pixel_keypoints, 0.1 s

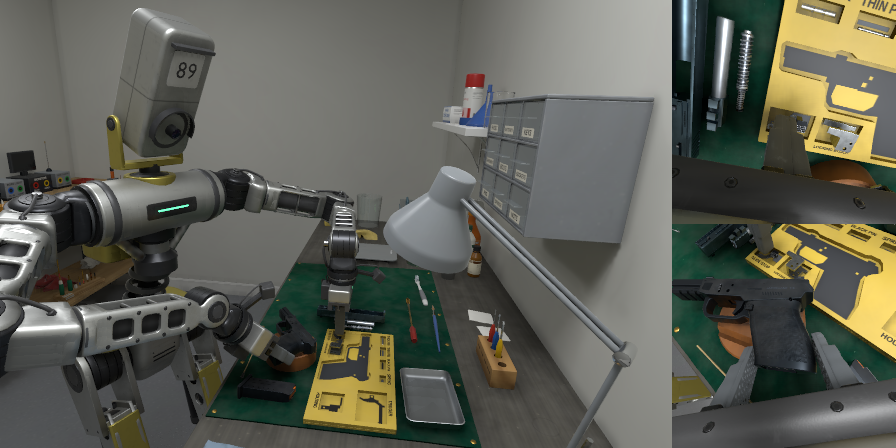R -118 254 814, 47 56 69, 72 21 -66, 57. L 9 245 955, -4 96 27, -12 27 -96, 0. Base. Camera 1401, 4 -96 -27

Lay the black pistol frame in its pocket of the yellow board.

R403653500430677496451698504 L505578497 B500500500
